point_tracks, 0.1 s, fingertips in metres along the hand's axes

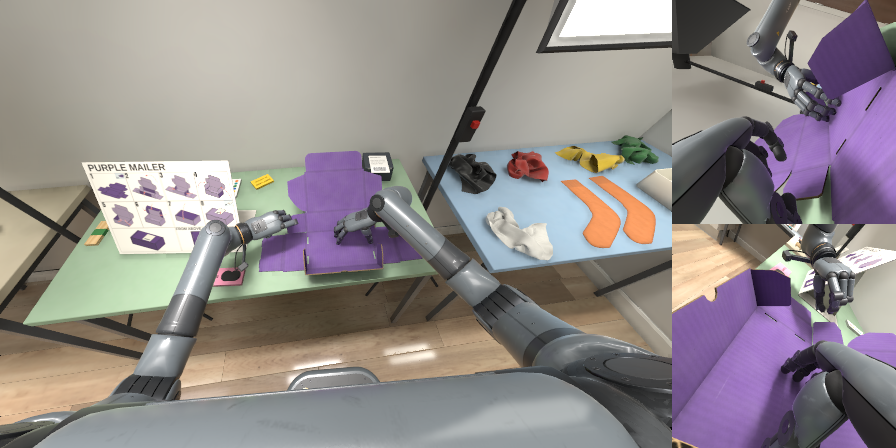R 63 55 775, 1 60 80, -100 -6 5, 94, tips 16 -9 123, 29 101 125, 6 102 124, -17 102 121. L -167 1 760, 33 -10 94, -83 44 34, 23, tips 17 -19 108, 26 -73 109, 6 -44 75, -13 -40 67. Base. Head -4 52. Camera 662, 0 -62 -79
0: (355.5, 217.3, 0.679)
1: (369.8, 239.8, 0.772)
2: (336.9, 237.8, 0.778)
3 thumb: (0.016, -0.009, 0.123)
4 index: (0.029, 0.101, 0.125)
5 middle: (0.006, 0.102, 0.124)
6 ring: (-0.017, 0.102, 0.121)
10: (263.6, 227.7, 0.647)
11: (281.1, 226.2, 0.767)
12: (290.7, 220.6, 0.752)
13 thumb: (0.017, -0.019, 0.108)
14 index: (0.026, -0.073, 0.109)
15 middle: (0.006, -0.044, 0.075)
16 ring: (-0.013, -0.040, 0.067)
base: (0.000, 0.000, 0.000)
head: (-0.072, 0.908)

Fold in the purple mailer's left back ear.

0: (352.8, 220.8, 0.696)
1: (369.8, 242.6, 0.783)
2: (336.8, 241.7, 0.796)
3 thumb: (0.017, -0.009, 0.123)
4 index: (0.029, 0.102, 0.124)
5 middle: (0.006, 0.113, 0.125)
6 ring: (-0.018, 0.102, 0.121)
10: (265.2, 226.6, 0.680)
11: (282.2, 225.4, 0.800)
12: (291.4, 220.1, 0.784)
14 index: (0.026, -0.074, 0.109)
